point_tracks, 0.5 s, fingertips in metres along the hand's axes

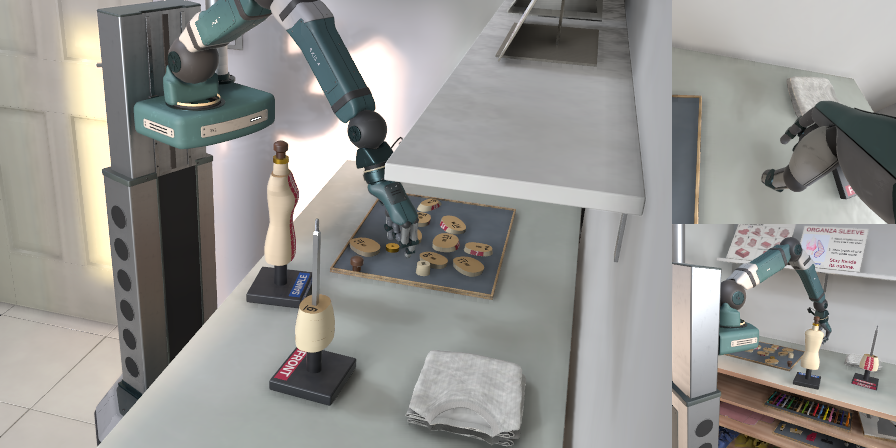R 127 38 1618, 0 77 64, 48 56 -67, 29, tips 15 16 124, 15 77 126, 6 43 74. Base. Camera 861, 3 -91 -42
0: (402.0, 194.5, 1.541)
1: (392.3, 235.0, 1.635)
2: (405.3, 249.3, 1.602)
3 thumb: (0.015, 0.016, 0.124)
4 index: (0.015, 0.077, 0.126)
5 middle: (0.006, 0.043, 0.074)
base: (0.000, 0.000, 0.000)

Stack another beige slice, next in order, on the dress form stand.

0: (394.5, 197.9, 1.597)
1: (408.5, 230.3, 1.694)
2: (413.9, 246.1, 1.658)
5 middle: (0.006, 0.044, 0.073)
